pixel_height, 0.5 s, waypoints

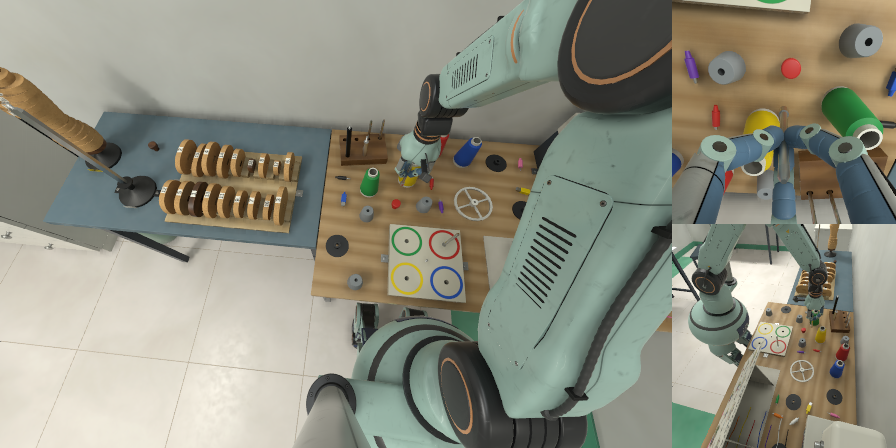R 199 601 391, 0 100 1, -86 -1 52, 2, tips 0 -9 146, 7 4 146, -8 5 146. Base. Camera 740, 0 93 36, 100 0 0

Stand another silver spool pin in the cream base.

R415216118499498500501t500513493i482489487m518490488 B500500500
